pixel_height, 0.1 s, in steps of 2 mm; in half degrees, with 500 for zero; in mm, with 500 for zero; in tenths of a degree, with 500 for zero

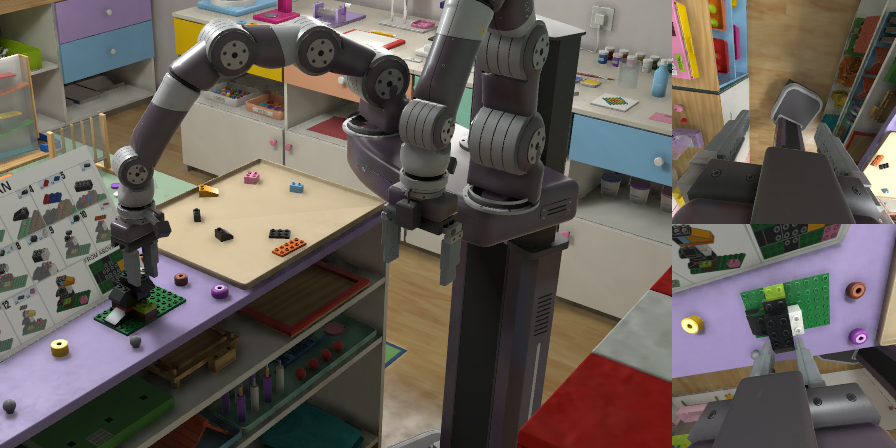R -358 915 1574, 0 100 0, 61 0 79, 32. L 135 703 1249, 0 100 0, -76 0 65, 94. Base. Camera 1777, 1 45 89, 100 -1 0

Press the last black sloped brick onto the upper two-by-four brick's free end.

R142272432500500500507 L418263537 B500500500
